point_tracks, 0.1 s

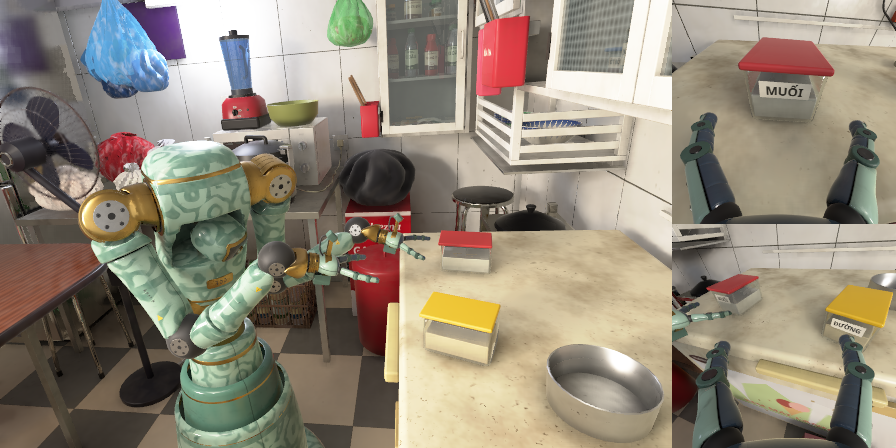R 60 83 771, 97 11 22, 17 34 -92, 83, tips 0 -50 96, 0 49 97. L 217 57 979, 94 24 -23, -30 36 -88, 83, tips 0 57 92, 0 -56 93. Camera 461, -8 -93 -36
0: (304.2, 261.2, 0.745)
1: (360.3, 255.6, 0.819)
2: (373.5, 279.6, 0.723)
3: (0.000, -0.050, 0.096)
4: (0.000, 0.049, 0.097)
10: (376.9, 234.4, 1.006)
11: (422.6, 256.1, 0.933)
12: (427.3, 238.4, 1.024)
13: (0.000, 0.057, 0.092)
14: (0.000, -0.056, 0.093)

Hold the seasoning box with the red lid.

0: (304.6, 261.3, 0.745)
1: (360.7, 255.7, 0.819)
2: (374.0, 279.8, 0.723)
10: (388.9, 237.0, 1.000)
11: (435.5, 259.4, 0.926)
12: (439.5, 241.3, 1.017)
13: (0.000, 0.052, 0.095)
14: (0.000, -0.051, 0.096)
